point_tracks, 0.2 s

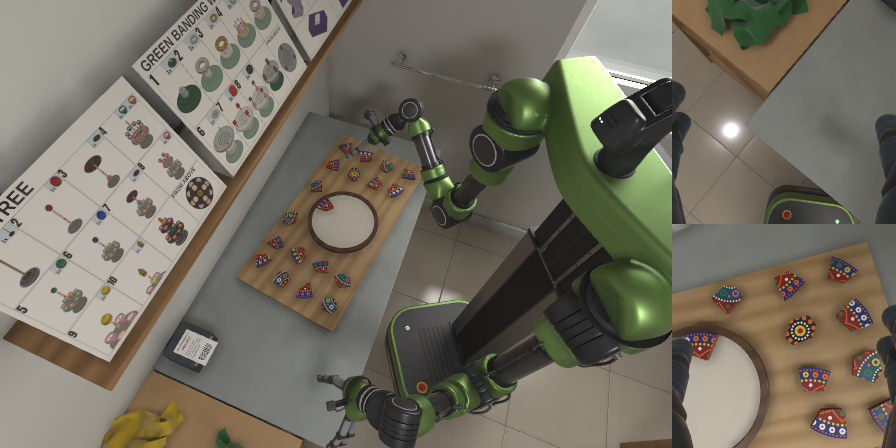R 95 -291 1457, -45 11 89, 64 -66 40, 126, tips 0 -75 146, 12 74 147, -12 74 147. L -18 439 952, -56 53 64, -22 -84 50, 126, tips 0 75 145, 12 -74 147, -12 -74 147. Base. Camera 1357, 0 -51 -86
0: (379.6, 131.7, 1.350)
1: (348.8, 154.0, 1.427)
2: (373.5, 130.6, 1.486)
3: (0.000, -0.075, 0.146)
4: (0.012, 0.074, 0.147)
5: (-0.012, 0.074, 0.147)
10: (357.7, 396.6, 0.875)
11: (321.0, 377.7, 0.988)
12: (334.2, 444.2, 0.915)
13: (0.000, 0.075, 0.145)
14: (0.012, -0.074, 0.147)
15: (-0.012, -0.074, 0.147)
base: (0.000, 0.000, 0.000)

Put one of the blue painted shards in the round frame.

0: (388.4, 119.0, 1.381)
1: (357.6, 140.2, 1.462)
2: (383.4, 118.7, 1.517)
10: (357.6, 396.5, 0.875)
11: (320.9, 377.6, 0.988)
12: (334.2, 444.1, 0.915)
